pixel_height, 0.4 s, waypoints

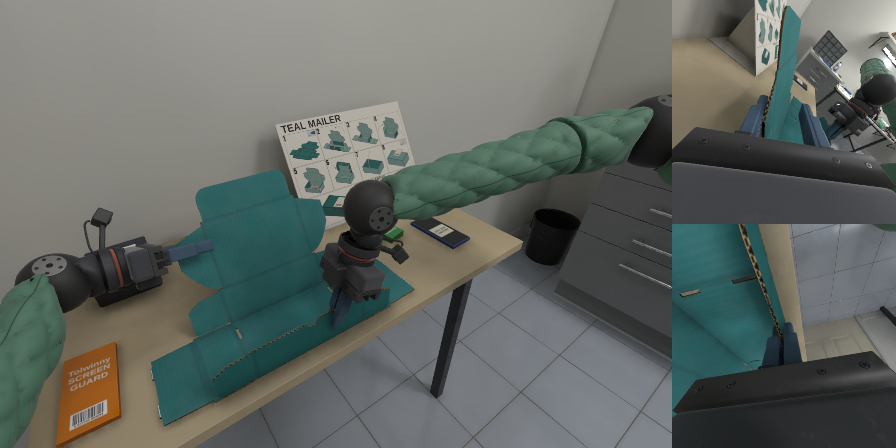R -10 451 404, -29 94 -19, 55 0 -83, 3. L -257 356 492, 75 16 65, 65 -41 -64, 45. Base. Camera 504, -1 54 84, 100 2 0

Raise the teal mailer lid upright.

R335316053500500500497 L219252161538519518485 B500500500
